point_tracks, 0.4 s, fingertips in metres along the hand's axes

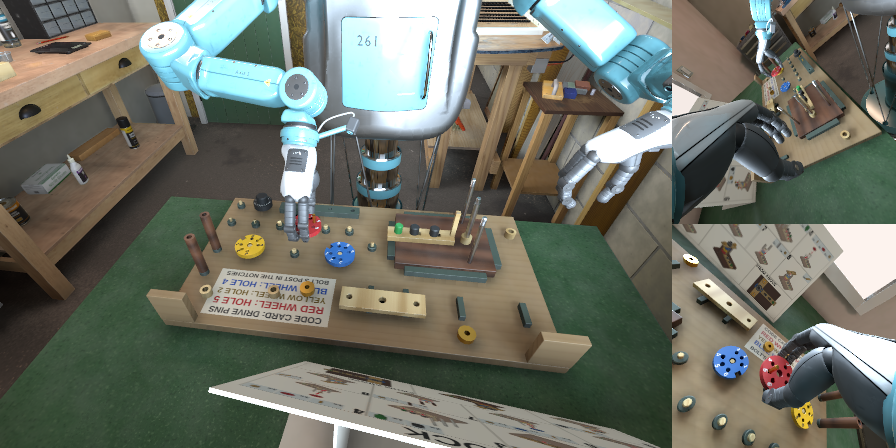R -56 -2 612, 2 76 65, -20 64 -74, 53, tips 15 12 125, 24 80 125, 6 81 125. L 388 -44 520, 3 75 67, 100 -6 3, 42, tips 15 -18 125, 24 -75 126, 6 -75 125. Base. Camera 1306, -3 -75 -66
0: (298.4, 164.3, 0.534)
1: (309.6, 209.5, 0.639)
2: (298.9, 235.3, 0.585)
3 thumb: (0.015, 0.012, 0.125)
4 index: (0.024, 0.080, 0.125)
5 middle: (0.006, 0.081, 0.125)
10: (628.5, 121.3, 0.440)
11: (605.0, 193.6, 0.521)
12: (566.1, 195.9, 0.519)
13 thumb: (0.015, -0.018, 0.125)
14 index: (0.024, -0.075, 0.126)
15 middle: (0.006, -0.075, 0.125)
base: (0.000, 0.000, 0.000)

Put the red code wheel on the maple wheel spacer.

0: (347.7, 142.4, 0.511)
1: (345.7, 195.5, 0.611)
2: (350.0, 215.5, 0.567)
3 thumb: (0.016, 0.025, 0.124)
4 index: (0.024, 0.074, 0.125)
5 middle: (0.006, 0.076, 0.124)
10: (628.9, 121.2, 0.440)
11: (605.4, 193.5, 0.521)
12: (566.2, 195.8, 0.519)
15 middle: (0.006, -0.075, 0.126)
